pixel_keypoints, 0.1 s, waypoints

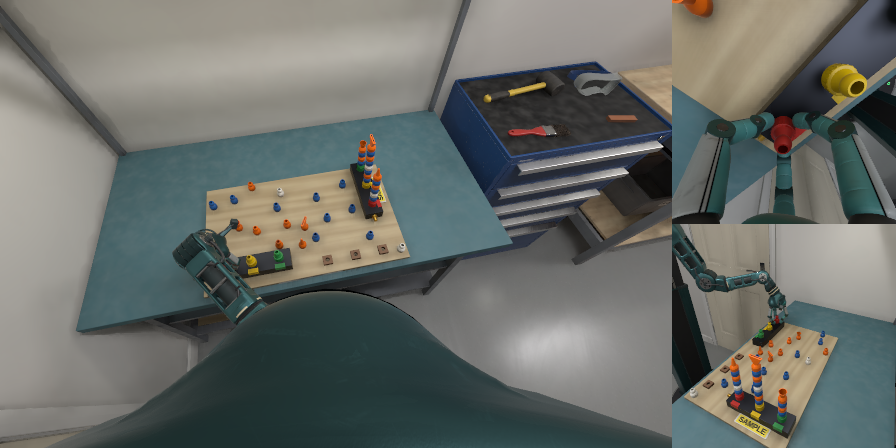R -329 124 832, 0 51 86, 41 78 -47, 26, tips 0 -22 152, 18 10 153, -18 11 153. Base. Camera 839, 0 -51 -86

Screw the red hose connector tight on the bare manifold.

R372535500387555496389569504t500504498i493496498m505497498 B500500500
